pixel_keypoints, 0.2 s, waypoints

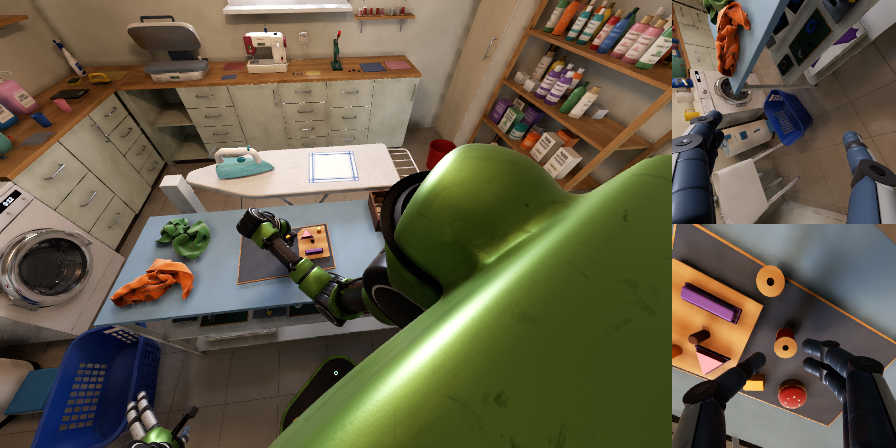R -205 96 896, 0 61 79, -72 55 -43, 39, tips 0 -29 145, 12 28 146, -12 28 147. L -419 467 540, -59 9 80, 56 77 32, 126, tips 0 75 145, 12 -74 147, -12 -74 147. Base. Head -48 52. Camera 856, 0 -61 -79

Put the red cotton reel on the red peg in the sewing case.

R443513520454533514444543521t500508500i500492500m500492500 L325842499350808500302764498 B500500501 E501500
